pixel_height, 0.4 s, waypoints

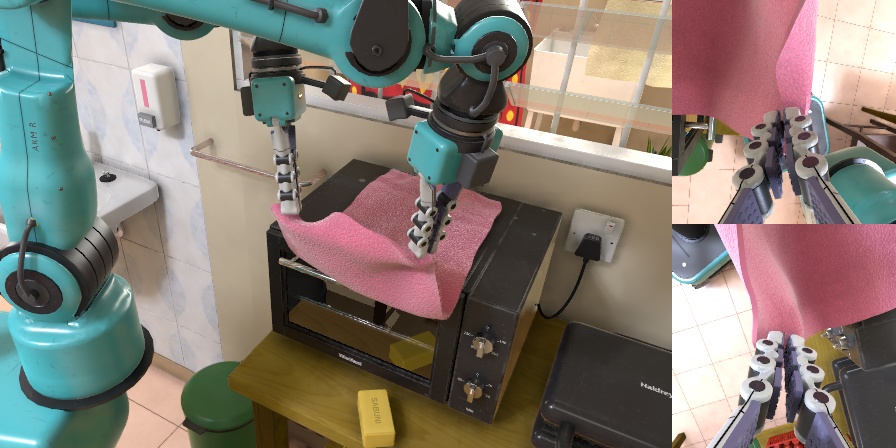R 112 374 555, -10 98 16, 85 0 52, 3. L -56 374 648, 9 96 -27, -14 -25 -96, 3. Camera 784, 1 54 84, 100 -1 0

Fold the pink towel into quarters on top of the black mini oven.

R458160472509518504497 L327129474514487488498
